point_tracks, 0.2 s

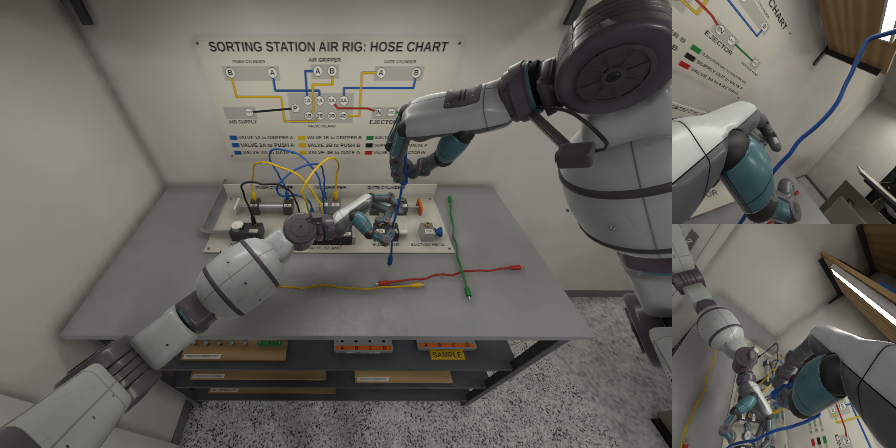R 125 -92 451, -9 41 91, -93 -36 7, 0, tips 19 51 152, 36 70 156, 8 63 152. L 161 1 673, 92 37 -9, -37 79 -50, 28, tips 24 -25 133, 25 -92 135, 8 -54 93. Base. Head 0 45. Camera 666, 0 -71 -71
0: (440.3, 113.2, 0.343)
1: (414.0, 170.9, 0.451)
2: (402.8, 166.9, 0.452)
3: (0.019, 0.051, 0.152)
4: (0.036, 0.070, 0.156)
5: (0.008, 0.063, 0.152)
10: (354.3, 206.1, 0.684)
11: (396.0, 231.0, 0.661)
12: (400.7, 216.1, 0.685)
13: (0.024, -0.025, 0.133)
14: (0.025, -0.092, 0.135)
15: (0.008, -0.054, 0.093)
base: (0.000, 0.000, 0.000)
head: (-0.001, 0.785)

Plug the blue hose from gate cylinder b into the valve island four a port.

0: (440.4, 113.0, 0.342)
1: (414.0, 170.7, 0.450)
2: (402.8, 166.6, 0.452)
3: (0.024, 0.071, 0.145)
4: (0.032, 0.056, 0.150)
5: (0.008, 0.056, 0.149)
10: (354.2, 206.0, 0.684)
11: (395.9, 231.1, 0.661)
12: (400.7, 215.9, 0.685)
13: (0.024, -0.024, 0.133)
